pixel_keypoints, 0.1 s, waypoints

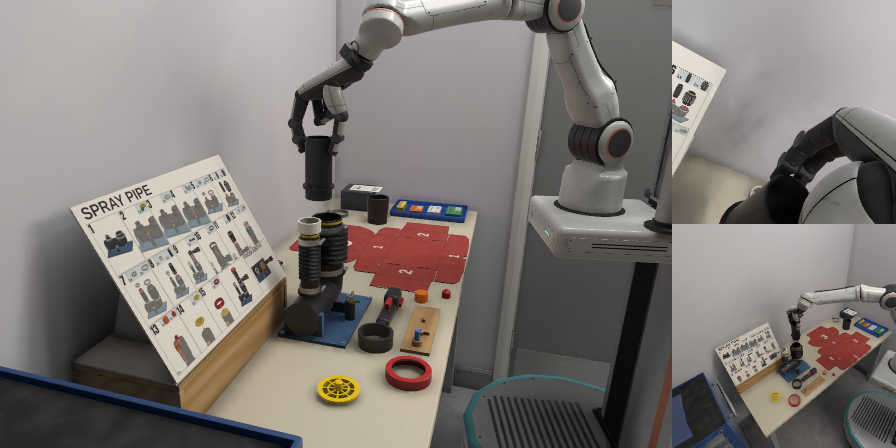R -38 -177 1177, -2 95 31, -86 -18 49, 52, tips 21 30 177, 34 103 178, 9 104 178, -15 61 79, -31 60 72. Base. Camera 586, 1 -95 -32

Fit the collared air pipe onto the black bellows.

R491308473502395477480391472t504544486i497477494m500476492r500500500l501499501 B500500500
